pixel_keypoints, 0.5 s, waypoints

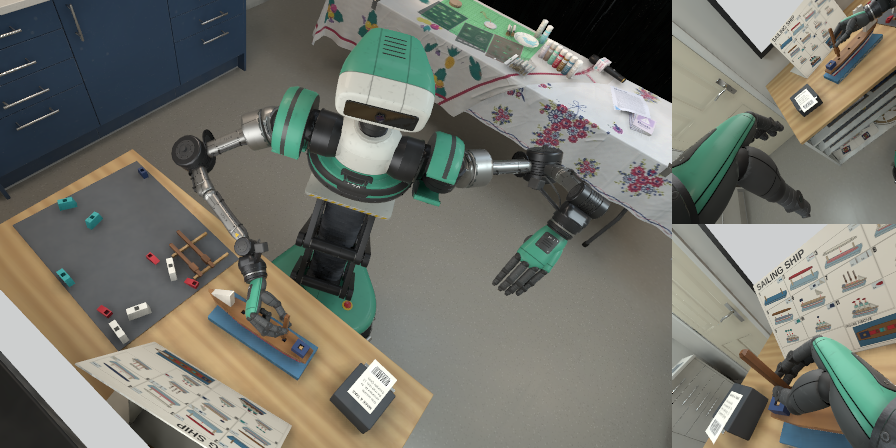R -129 254 1023, 75 65 7, -52 66 -54, 5, tips 15 36 124, 24 55 125, 6 56 125, -10 43 56, -22 42 51. L 413 105 981, -17 56 81, 69 -52 50, 96, tips 15 12 123, 21 -106 124, 4 -106 125, -13 -107 122, -28 -104 102. Base. Camera 1146, 17 -56 -81

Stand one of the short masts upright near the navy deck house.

R411608503450650502446659506t503520493i498490496m499491495r500499500l501500500 L701525500 B500500500
